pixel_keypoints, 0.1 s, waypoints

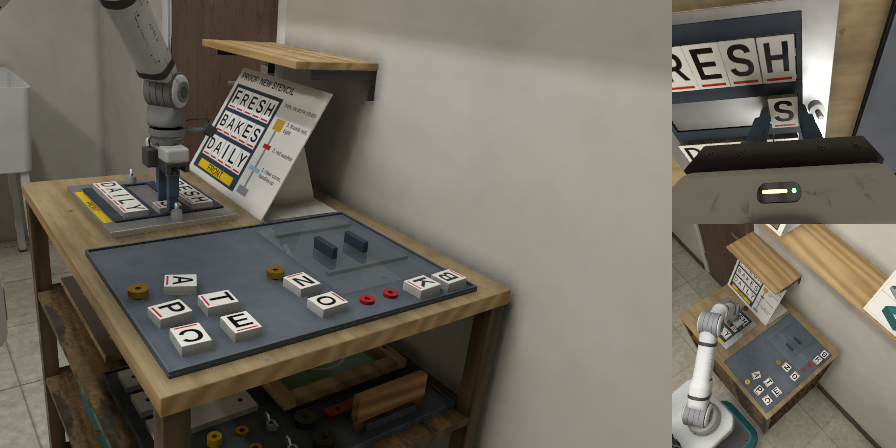R -342 -47 1190, -9 93 34, 60 33 -73, 39. Base. Camera 434, 9 -93 -35

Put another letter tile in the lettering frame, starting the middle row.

R331378500325457503339472497 B500500500
